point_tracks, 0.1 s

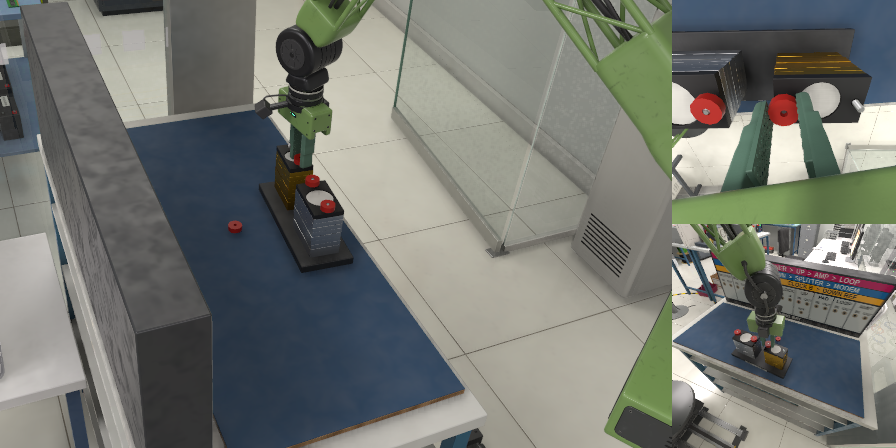R -68 -118 1501, -9 78 62, -57 -55 61, 24. Base. Camera 973, 9 -78 -62
0: (303.7, 106.9, 1.427)
1: (305.8, 167.3, 1.488)
2: (293.4, 155.8, 1.515)
base: (0.000, 0.000, 0.000)

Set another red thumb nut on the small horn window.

0: (303.7, 107.3, 1.428)
1: (300.7, 164.8, 1.494)
2: (298.4, 159.0, 1.509)
